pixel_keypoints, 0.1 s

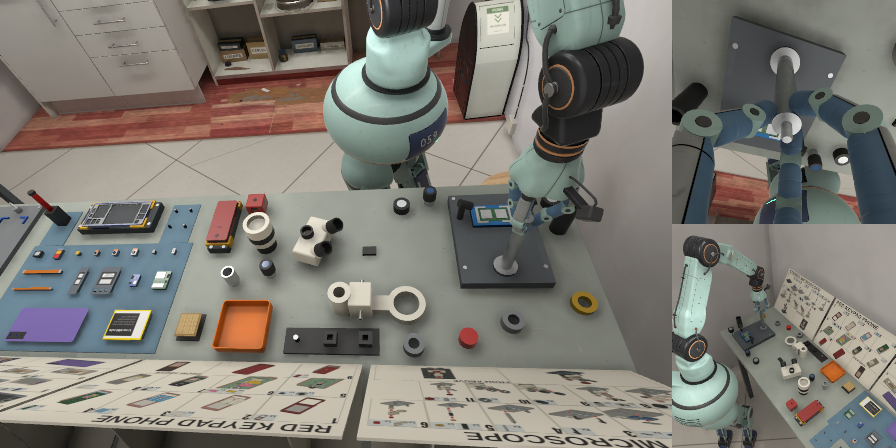R 311 -10 617, 13 60 79, -95 -15 27, 15, tips 0 -14 146, 18 2 146, -8 12 146. Base. Camera 1514, -13 -60 -79

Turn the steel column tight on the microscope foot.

R711409492694491496680488490t501509496i484495490m510490492 B500500500
